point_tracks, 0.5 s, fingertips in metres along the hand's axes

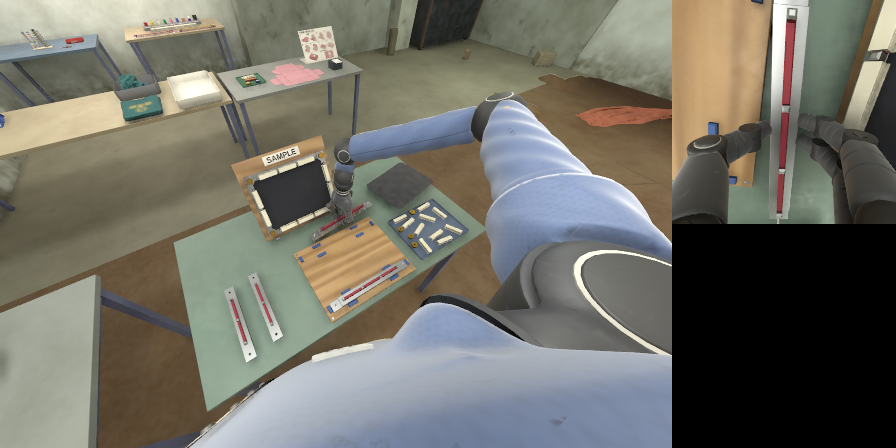R 25 -27 1050, -2 58 81, -60 -66 46, 30, tips 0 -27 176, 15 26 178, -15 26 178. Base. Camera 871, 0 -60 -80
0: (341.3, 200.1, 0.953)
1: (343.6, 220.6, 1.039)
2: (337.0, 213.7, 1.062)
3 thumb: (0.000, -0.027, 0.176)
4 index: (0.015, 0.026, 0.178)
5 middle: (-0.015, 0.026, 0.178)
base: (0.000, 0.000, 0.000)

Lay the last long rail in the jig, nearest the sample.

0: (370.7, 196.2, 0.918)
1: (370.4, 215.2, 1.013)
2: (362.6, 213.8, 1.016)
3 thumb: (0.000, -0.009, 0.170)
4 index: (0.015, 0.011, 0.173)
5 middle: (-0.015, 0.012, 0.173)
